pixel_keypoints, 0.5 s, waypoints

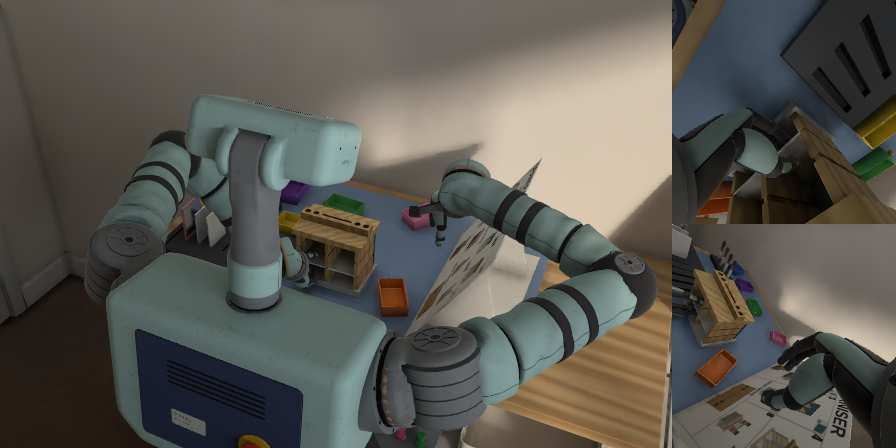R 191 13 1303, -2 76 65, 0 -65 76, 40, tips 13 13 105, 18 66 106, 3 66 105. L -48 82 1546, 44 -40 81, 1 -89 -45, 10, tips 12 -28 105, 18 -51 105, 4 -50 105. Base. Camera 1799, 2 -82 -58

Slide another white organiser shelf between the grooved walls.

R608432500602526499597491502t500500500i500500500m500500500 L446601488473551488473573490t501500500i500499500m500499500 B500500500
